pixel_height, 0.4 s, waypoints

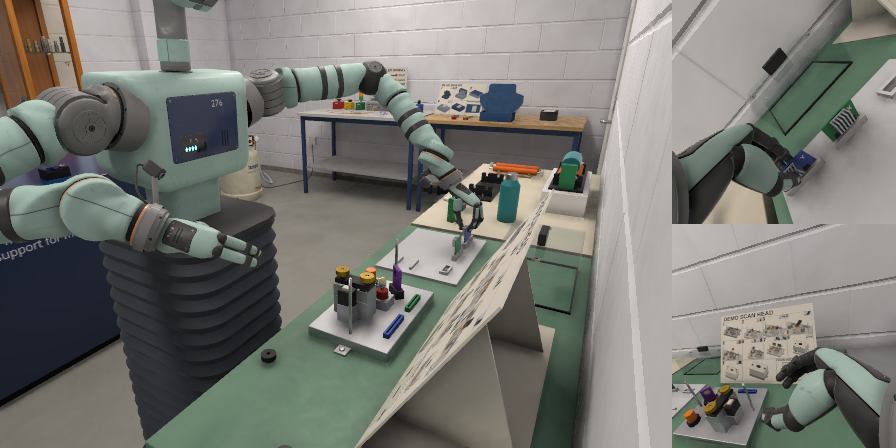R -141 258 565, 54 57 62, 75 0 -66, 35, tips 13 15 104, 20 63 105, 6 63 105. L 334 411 1040, 1 100 0, -85 1 52, 9, tips 13 -29 104, 18 -50 106, 4 -51 106. Base. Camera 469, -1 36 93, 100 2 0

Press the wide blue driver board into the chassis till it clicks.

R242251212500500500501t500500500i500501500m500500500 L466220075500500500491t501490497i500509497m500506498 B500500500
